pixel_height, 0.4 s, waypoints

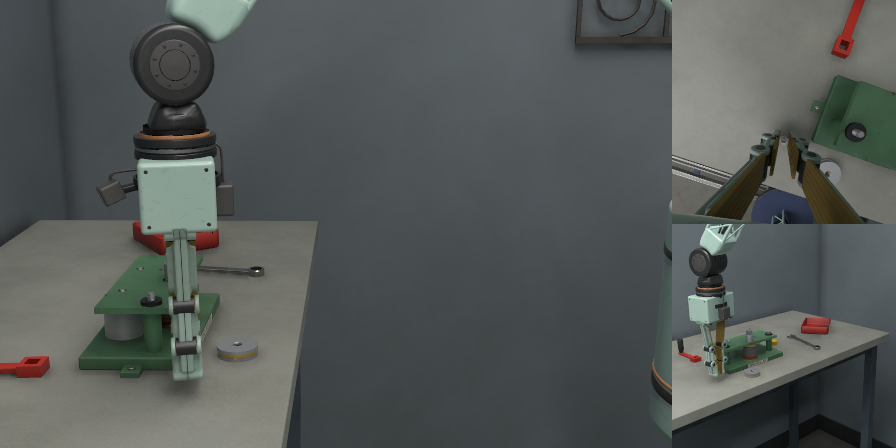R -175 395 922, 1 100 0, -18 0 98, 16. Base. Camera 440, 0 25 97, 100 0 0

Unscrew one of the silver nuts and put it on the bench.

R187371024500502501494 B500500500
